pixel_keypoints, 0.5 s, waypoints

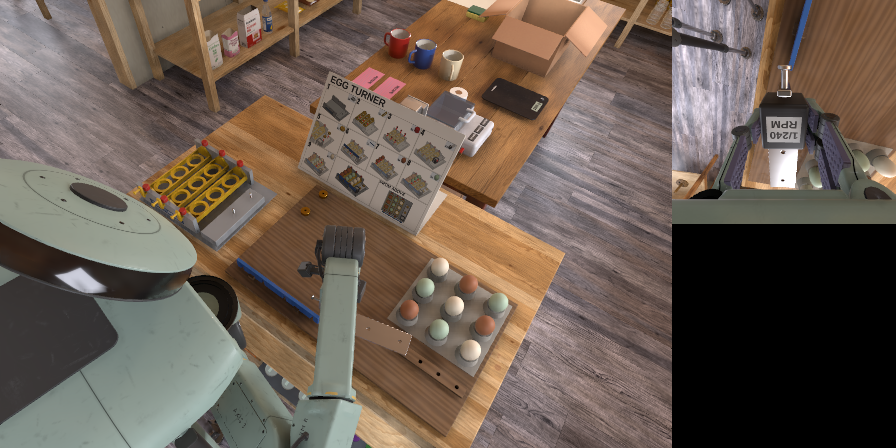R 4 185 931, -3 60 80, 38 -73 57, 47. Base. Camera 985, 4 -60 -80

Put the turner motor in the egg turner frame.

R443515572448577569444544561 B500500500
